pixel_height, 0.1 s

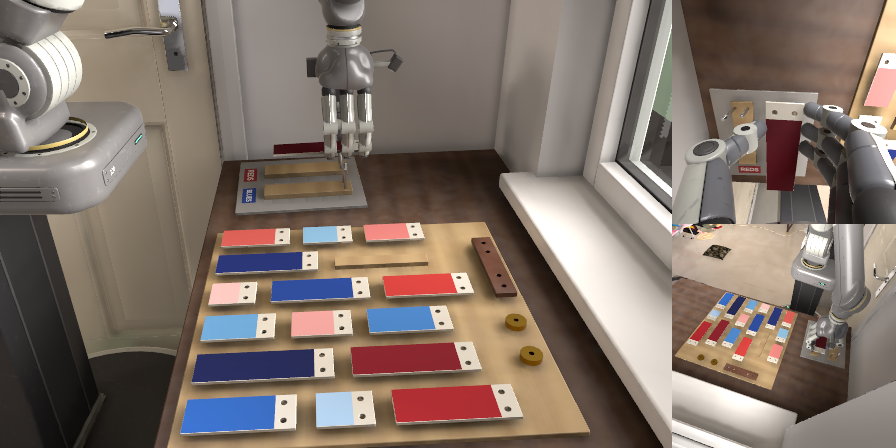R 7 439 1066, 0 100 -1, 8 -1 -100, 46, tips 0 -36 176, 30 34 178, 0 34 178, -30 34 178. Camera 548, -1 50 87, 100 2 0

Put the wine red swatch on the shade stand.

R333130108501499500485t500504499i500497499m500497499r500497499
